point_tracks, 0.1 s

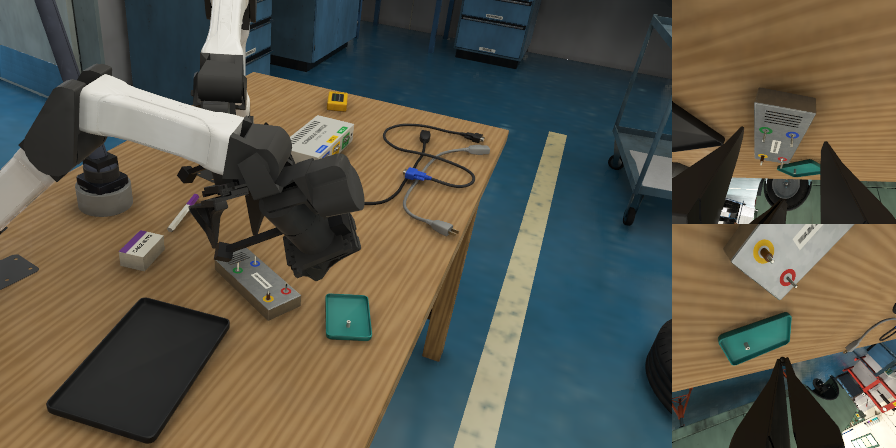R -31 75 910, 41 47 78, -18 -80 57, 5. L -171 19 1025, 22 96 16, 78 -27 57, 75. Camera 635, 8 -84 -53
0: (275.5, 236.8, 0.815)
1: (315.9, 280.2, 0.902)
2: (313.2, 266.1, 0.917)
10: (215.2, 164.1, 1.006)
11: (257.0, 226.4, 1.052)
12: (207.5, 242.2, 0.998)

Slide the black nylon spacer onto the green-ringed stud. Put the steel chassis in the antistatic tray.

0: (275.6, 236.7, 0.815)
1: (315.6, 278.8, 0.904)
2: (313.4, 267.4, 0.915)
10: (212.1, 167.0, 1.010)
11: (254.8, 228.3, 1.056)
12: (206.0, 244.8, 1.001)
